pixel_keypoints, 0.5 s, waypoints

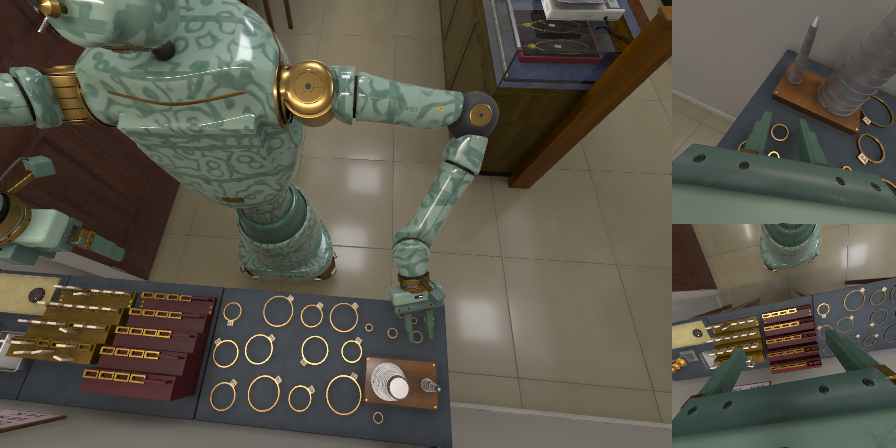R -426 47 508, 4 40 92, 100 2 -5, 110. L 195 255 706, 16 96 22, -98 17 -4, 35. Base. Camera 1650, -4 -40 -92

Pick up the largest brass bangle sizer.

R174498500 L575596534569666533591660533 B500500500
